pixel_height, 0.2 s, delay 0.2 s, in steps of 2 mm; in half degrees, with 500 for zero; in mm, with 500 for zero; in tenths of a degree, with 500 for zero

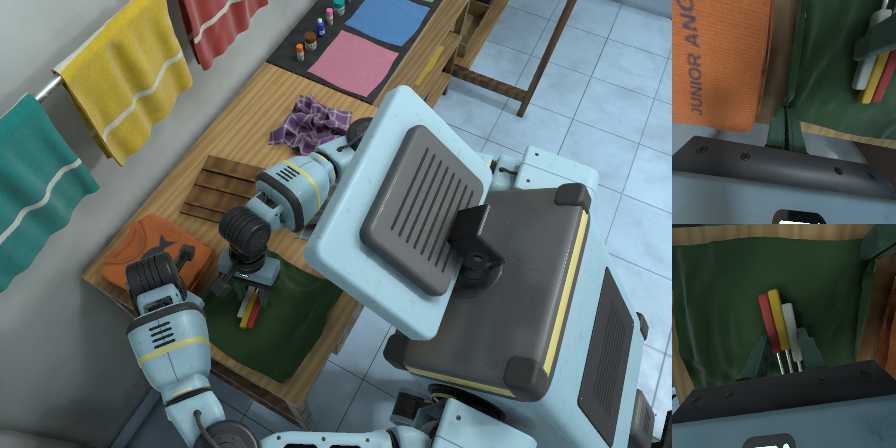R -190 990 367, -7 97 -24, -96 0 29, 38. L -317 977 323, 0 100 1, 87 1 -50, 2. Base. Camera 1811, -1 88 48, 100 2 0

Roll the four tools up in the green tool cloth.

R251301411500512500497 L187315417500500500502 B500500500
